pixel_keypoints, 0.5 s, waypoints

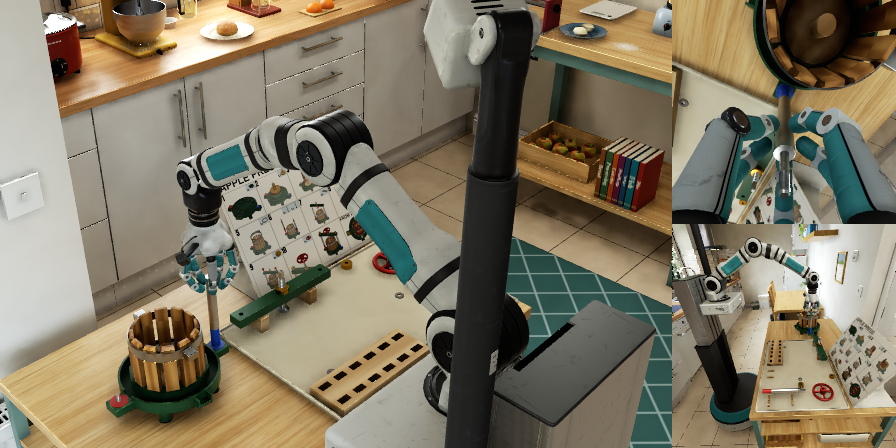R -256 120 1803, 1 86 52, -29 -50 82, 26, tips 0 -21 147, 20 -7 146, 12 17 146, -12 17 147, -20 -6 147. Base. Camera 1251, 0 -85 -52

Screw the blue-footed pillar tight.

R370510500385587508364583492t500500500i500500500m500500500r500499500l500500500 B500500500
